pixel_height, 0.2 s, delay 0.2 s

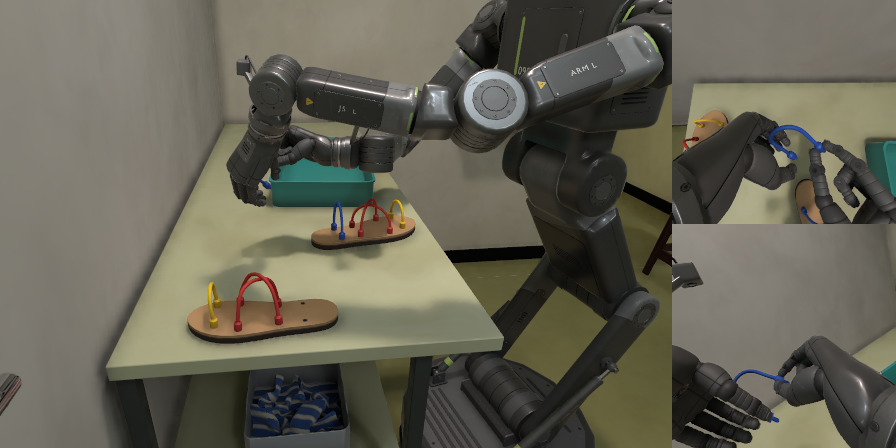R -139 253 834, -84 36 -41, -54 -47 70, 0, tips 15 37 124, 16 58 125, 7 45 62, -10 43 55, -22 42 51. L -132 280 784, 23 73 65, 81 -52 29, 28, tips 15 -26 124, 21 -68 125, 4 -68 125, -13 -68 122, -28 -71 109. Base. Camera 454, 0 42 91, 100 -1 0

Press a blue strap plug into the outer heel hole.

R263159201500500500501t502512496i502489496m500500500r500500500l501500500 L264180174500500500501t500500500i500500500m500500500r500501500l500500500 B500500500
